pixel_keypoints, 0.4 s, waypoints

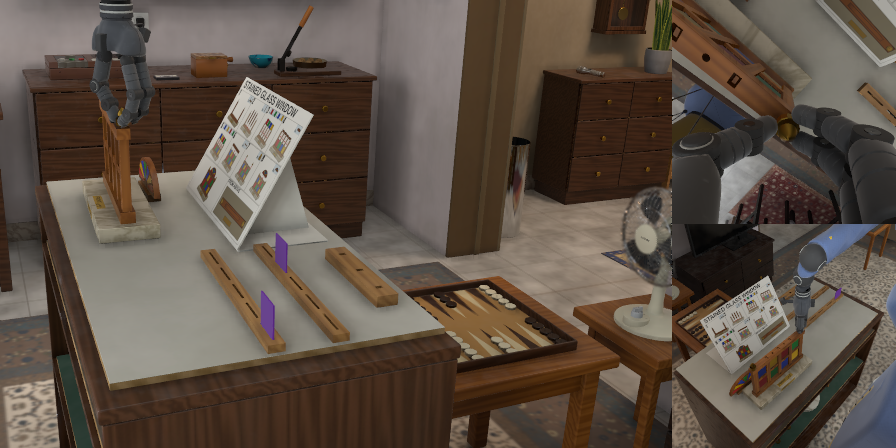R -411 -212 1574, -4 94 34, 85 21 -48, 14, tips 0 -18 176, 15 17 177, -15 19 178. Base. Camera 610, 4 -94 -34

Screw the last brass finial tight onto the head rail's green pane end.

R283240501283333500289336502t500510496i500494498m500491497 B500500500
